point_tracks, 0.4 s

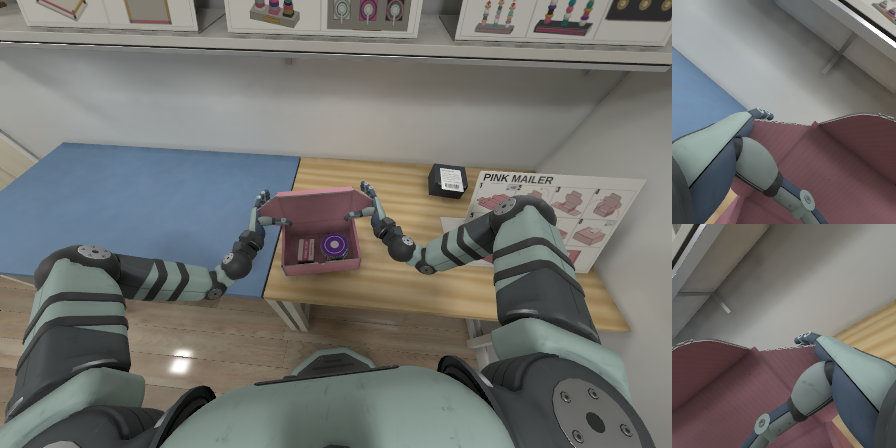R 45 -73 661, -92 -32 22, 39 -76 52, 81, tips 13 -31 88, 18 110 89, 3 111 91, -11 111 88. L -159 -53 650, 81 -47 34, 58 67 -46, 81, tips 13 31 89, 18 -110 89, 3 -110 90, -11 -111 87. Base. Head -6 55. Camera 675, 0 -57 -82
0: (390.1, 210.6, 0.635)
1: (344.2, 210.7, 0.635)
2: (356.1, 186.7, 0.687)
3: (0.013, -0.031, 0.088)
4: (0.018, 0.110, 0.089)
5: (0.003, 0.111, 0.091)
6: (-0.011, 0.111, 0.088)
10: (240.8, 224.3, 0.610)
11: (288.7, 215.9, 0.627)
12: (272.4, 194.0, 0.674)
13: (0.013, 0.031, 0.089)
14: (0.018, -0.110, 0.089)
15: (0.003, -0.110, 0.090)
16: (-0.011, -0.111, 0.087)
base: (0.000, 0.000, 0.000)
head: (-0.103, 0.961)

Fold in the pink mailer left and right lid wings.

0: (380.7, 220.1, 0.617)
1: (333.9, 215.3, 0.628)
2: (350.8, 192.1, 0.677)
4: (0.018, 0.110, 0.090)
10: (252.5, 231.8, 0.596)
11: (299.9, 218.4, 0.623)
12: (279.0, 198.1, 0.664)
13: (0.013, 0.032, 0.089)
14: (0.018, -0.109, 0.090)
16: (-0.011, -0.111, 0.088)
